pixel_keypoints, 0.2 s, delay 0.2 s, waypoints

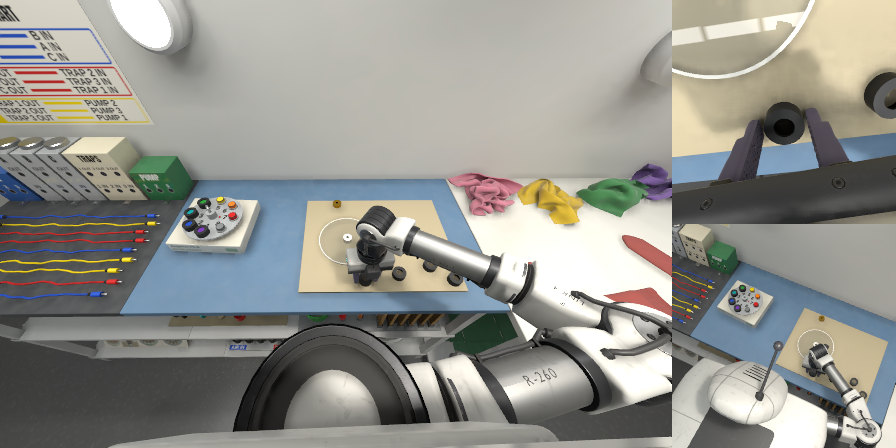R 83 149 625, 0 65 76, 99 -8 7, 44. Base. Head -2 50. Camera 600, 0 -64 -76

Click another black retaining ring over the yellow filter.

R533543500520580501537577499 B500500500 E500500
